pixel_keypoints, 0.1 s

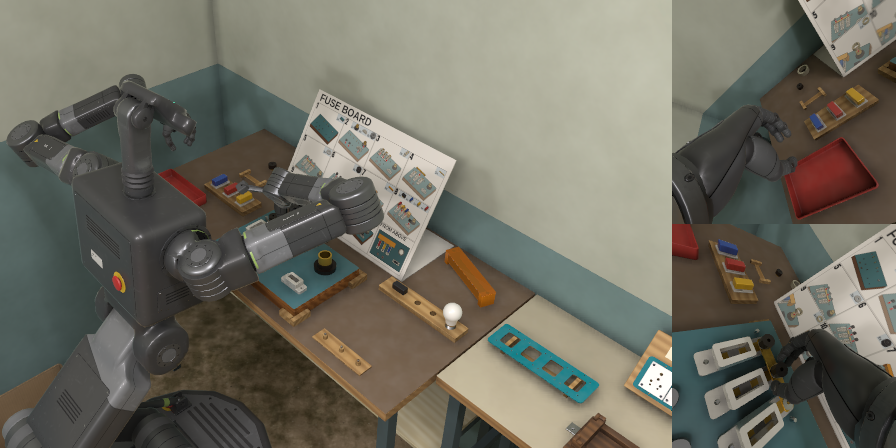R -133 1 1932, -1 80 61, 14 -60 79, 31, tips 15 24 125, 23 70 126, 6 69 125, -10 40 64, -22 40 56. L -443 -229 2068, -1 79 62, -74 41 -53, 32, tips 15 -23 124, 24 -70 125, 7 -70 125, -10 -40 66, -21 -39 59. Base. Camera 1272, 1 -79 -62

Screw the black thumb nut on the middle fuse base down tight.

R448444499451509498448489501t500499500i500500500m500500500r500500502l500500501 L339323500336385499353373501t500500500i500500500m500500500r500500500l500500499 B500500500
